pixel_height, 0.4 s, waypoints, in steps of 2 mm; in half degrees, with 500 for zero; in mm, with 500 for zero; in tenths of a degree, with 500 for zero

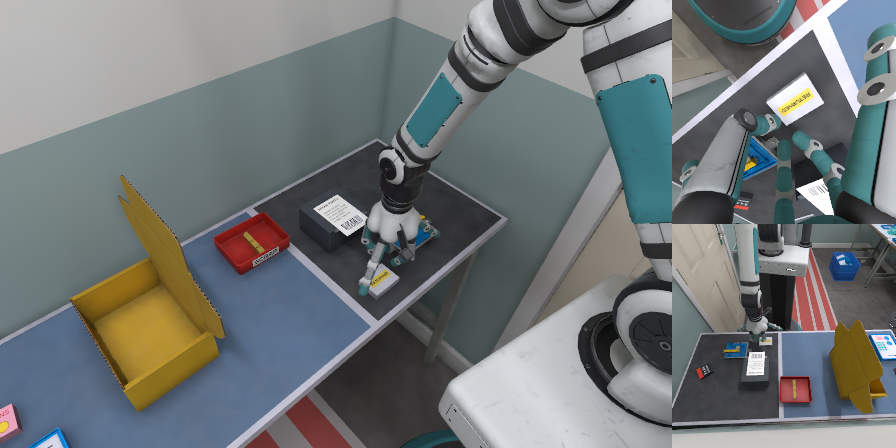R 134 711 610, 1 100 2, -68 -1 74, 23, tips 0 -20 147, 112 -36 129, 11 16 147, -11 16 147, -113 -36 129. Base. Camera 1582, 2 71 70, 100 -3 0

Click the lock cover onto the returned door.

R379263431498500501501t500500501i500500500m500500500r500500500l500500500 B500500500
